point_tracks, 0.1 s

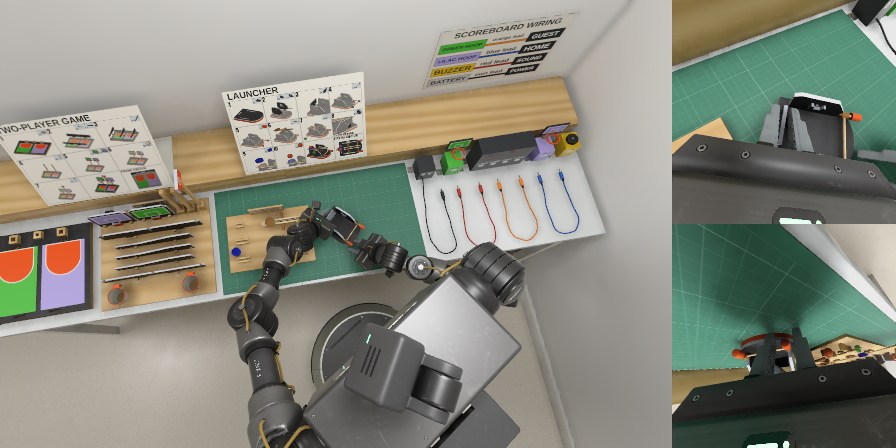R 64 77 1395, -51 -11 85, -57 79 -23, 24. L -22 -36 1410, 41 -38 83, 82 54 -16, 14. Base. Camera 1385, 0 -28 -96
0: (374.8, 251.8, 1.293)
1: (357.4, 240.6, 1.401)
2: (350.3, 251.0, 1.390)
10: (312.6, 225.8, 1.311)
11: (332.6, 215.1, 1.408)
12: (324.5, 209.8, 1.413)
base: (0.000, 0.000, 0.000)

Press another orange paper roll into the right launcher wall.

0: (374.8, 251.6, 1.292)
1: (357.4, 240.4, 1.400)
2: (350.3, 250.8, 1.390)
10: (312.7, 225.8, 1.311)
11: (333.3, 215.5, 1.407)
12: (324.0, 209.4, 1.414)
